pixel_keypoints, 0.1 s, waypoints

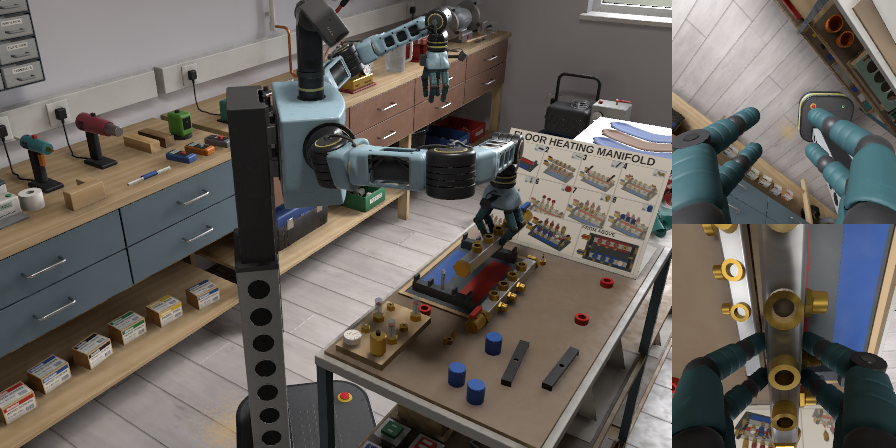R 386 28 1585, 3 89 45, -78 -26 57, 23, tips 19 -19 130, 19 20 130, -19 20 130, -19 -20 130. L 296 -389 2003, 2 89 46, 15 45 -88, 40, tips 19 28 131, 19 -28 131, -19 -28 131, -19 28 131. Base. Camera 889, -2 -89 -46

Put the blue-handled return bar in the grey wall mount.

R641437518643507520633503514t500527487i500461476m500461476r500538476 L598247500599310502594303498t500499501i500500499m500500499r500500499 B500500500
